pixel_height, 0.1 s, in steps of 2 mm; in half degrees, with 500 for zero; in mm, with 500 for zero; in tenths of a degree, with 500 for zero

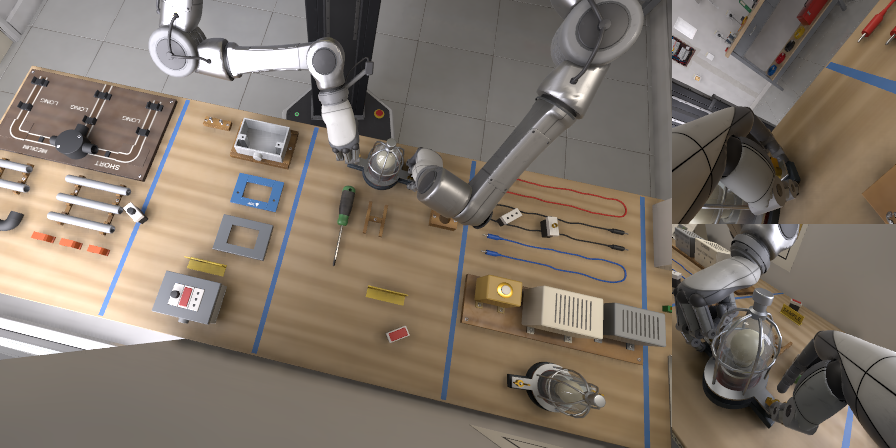R 60 771 399, 22 97 -8, 9 -10 -99, 6, tips 16 34 134, 17 65 135, 7 47 73, -11 44 65. L 212 809 352, -24 97 7, -30 0 -95, 11, tips 15 -31 133, 17 -69 135, 7 -49 68, -11 -46 60. Base. Camera 1675, 2 96 28, 100 -2 0

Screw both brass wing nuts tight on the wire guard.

R353152455489450503501t500499500i499502500m499500506r500499504 L413178433500500500489t505459480i508541478m500500501r500501501
